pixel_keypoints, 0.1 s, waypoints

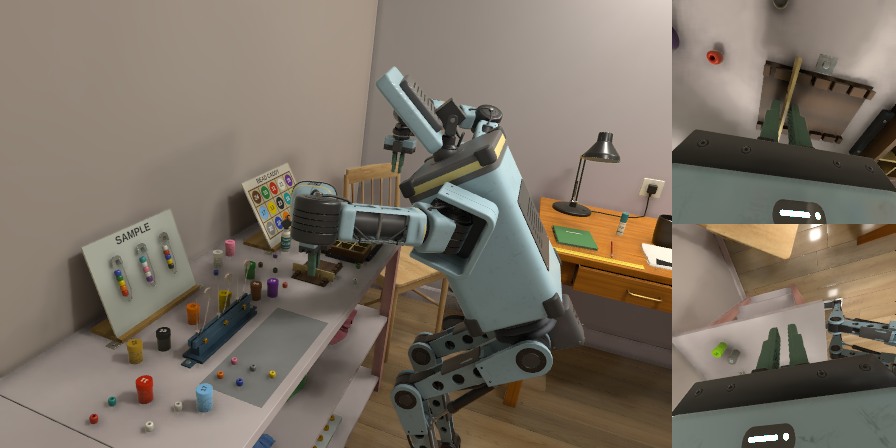R 230 -207 1862, -9 92 39, 92 22 -33, 13. L -64 131 1391, -7 92 38, 38 -32 87, 13. Base. Camera 677, 8 -92 -38

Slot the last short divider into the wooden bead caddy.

R563371500555416500563419500 L479509499478565496475569504 B500500500
